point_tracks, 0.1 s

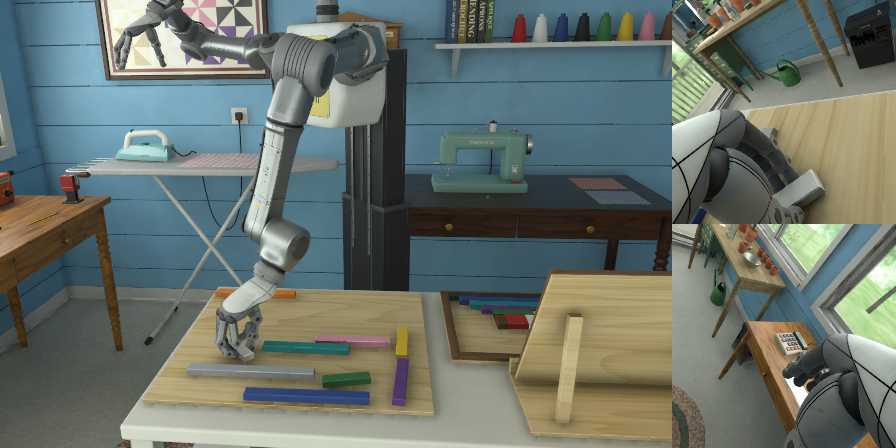R -570 -474 1652, 1 95 31, -84 18 -51, 104, tips 9 -10 133, 25 112 135, 7 113 135, -11 113 131. L -191 245 1119, 1 95 31, 80 -20 57, 20, tips 15 -32 134, 26 -68 136, 7 -68 136, -11 -43 71. Base. Camera 604, -2 -95 -31
0: (136.9, 19.5, 1.614)
1: (162.9, 62.0, 1.684)
2: (120.3, 63.5, 1.621)
3: (0.009, -0.010, 0.133)
4: (0.025, 0.112, 0.135)
5: (0.007, 0.113, 0.135)
6: (-0.011, 0.113, 0.131)
10: (235.6, 291.1, 1.081)
11: (248.5, 342.5, 1.130)
12: (230.6, 349.0, 1.107)
13: (0.015, -0.032, 0.134)
14: (0.026, -0.068, 0.136)
15: (0.007, -0.068, 0.136)
16: (-0.011, -0.043, 0.071)
base: (0.000, 0.000, 0.000)

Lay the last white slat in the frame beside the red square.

10: (235.6, 289.7, 1.080)
11: (245.1, 342.5, 1.125)
12: (234.2, 346.4, 1.111)
13: (0.016, -0.036, 0.133)
14: (0.025, -0.067, 0.135)
15: (0.007, -0.067, 0.135)
16: (-0.011, -0.044, 0.069)
